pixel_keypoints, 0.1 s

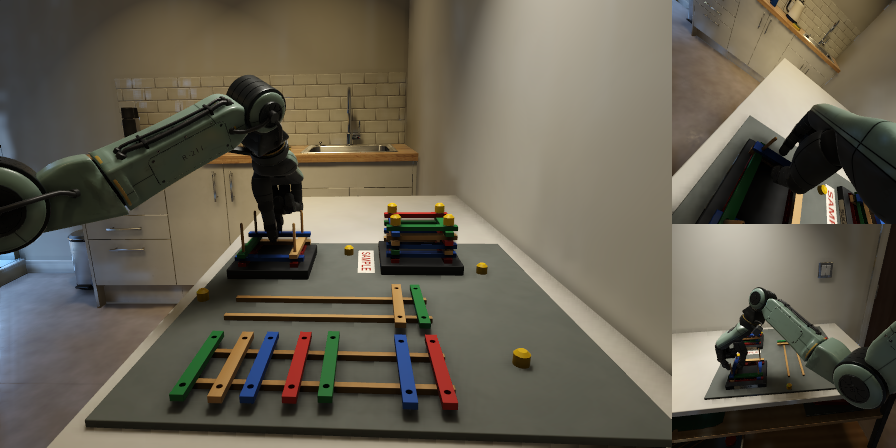R -117 10 803, 3 96 27, 12 -27 96, 9, tips 19 36 148, 21 77 150, 8 52 83, -13 49 78. Base. Camera 284, -2 -96 -26

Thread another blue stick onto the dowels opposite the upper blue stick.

R433401493436499490441491497t500500500i500500500m499500503r500500501 B500500500
